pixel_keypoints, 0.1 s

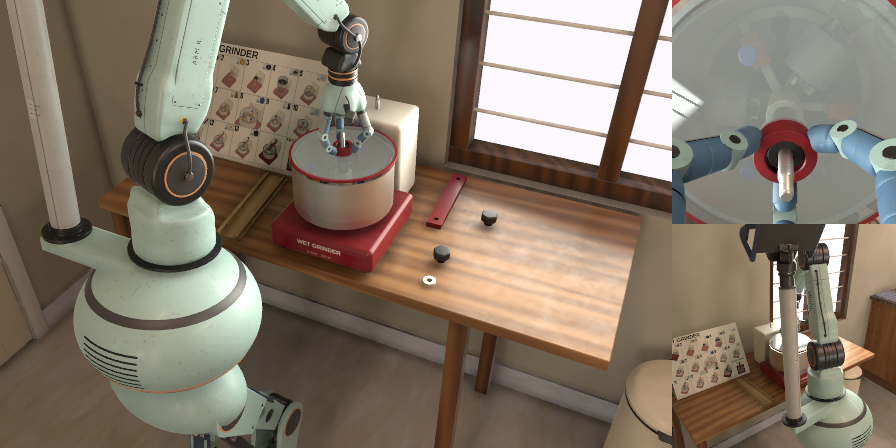R 15 -169 1444, 1 79 61, -93 -22 30, 35, tips 0 -25 145, 22 13 145, -22 13 145. Base. Camera 979, -2 -79 -61

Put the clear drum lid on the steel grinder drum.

R506310504515389506497384502t500528484i463476470m536482476 B500500500
